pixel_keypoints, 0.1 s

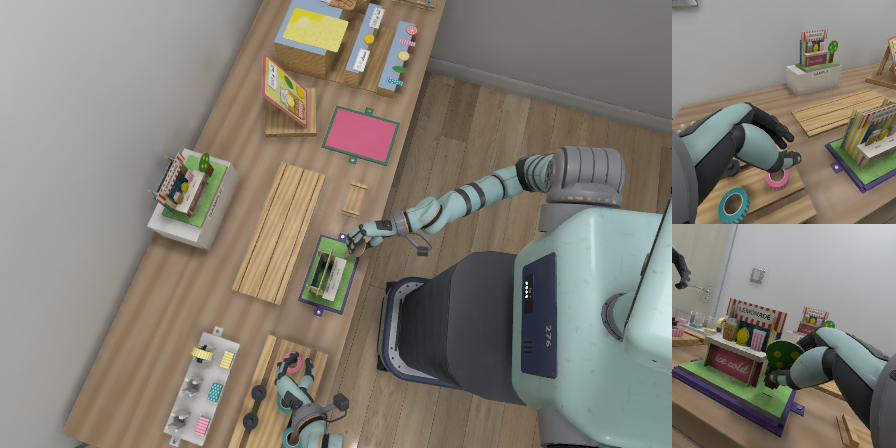R 45 64 949, -59 63 50, -80 -37 -48, 0, tips 13 33 105, 17 45 106, 4 45 106. L -73 285 797, 20 -37 91, 95 29 -9, 15, tips 13 -26 105, 18 -53 106, 3 -53 106. Base. Camera 1809, 0 -28 -96

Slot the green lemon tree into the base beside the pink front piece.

R548493504520540504514535505t500505498i500497499m500498499 L446771500471705500458699500t500500500i500500500m500500500 B500500500
